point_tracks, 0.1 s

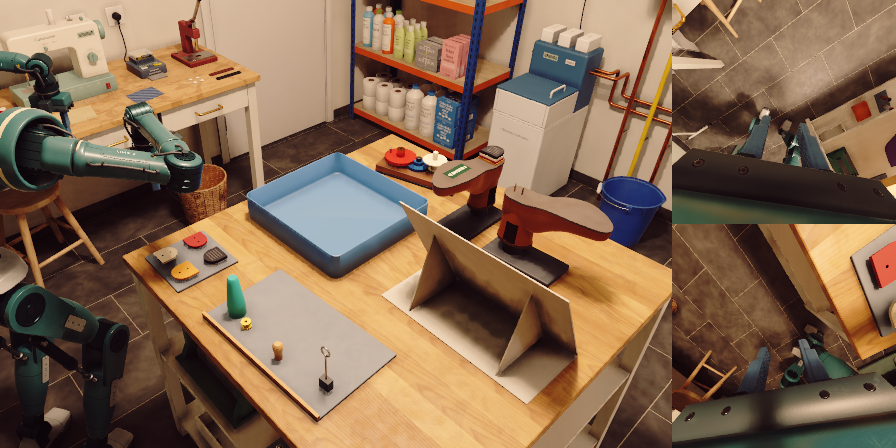R -519 -121 1630, 1 80 60, 35 56 -75, 41. L -859 -291 1772, 0 80 60, 100 4 -5, 38. Base. Camera 985, 0 -80 -60
0: (145.3, 143.7, 1.558)
1: (152.8, 175.4, 1.653)
2: (155.1, 186.2, 1.608)
10: (47.9, 93.4, 1.701)
11: (68.4, 129.8, 1.771)
12: (50.3, 129.3, 1.773)
base: (0.000, 0.000, 0.000)

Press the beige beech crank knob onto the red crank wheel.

0: (146.7, 145.4, 1.549)
1: (154.2, 177.2, 1.644)
2: (156.6, 188.0, 1.598)
10: (47.9, 93.4, 1.700)
11: (68.4, 129.9, 1.770)
12: (50.3, 129.3, 1.773)
